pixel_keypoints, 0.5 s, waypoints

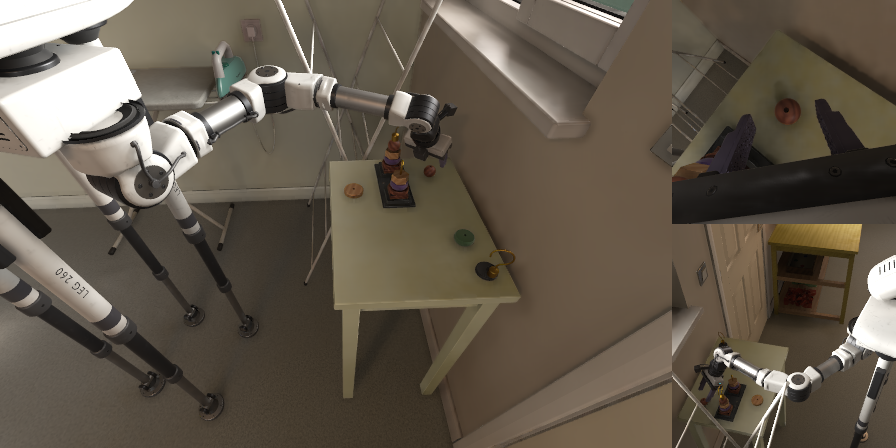R 273 -190 873, 37 24 90, 77 45 -44, 64. Base. Camera 580, -2 -69 -73

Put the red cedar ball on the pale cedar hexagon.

R588392559580411551605426552 B500500500
